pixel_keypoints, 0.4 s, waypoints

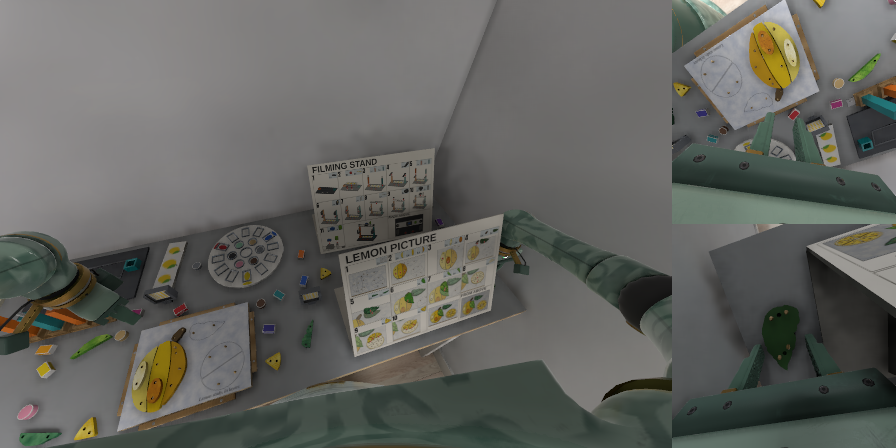R 472 155 716, 4 73 68, -97 19 -15, 58. L -434 188 464, 0 65 76, -92 -30 26, 27. Base. Head -8 50. Camera 667, 0 -64 -77

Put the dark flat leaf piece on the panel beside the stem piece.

R663536502656568502635576502 L239597500
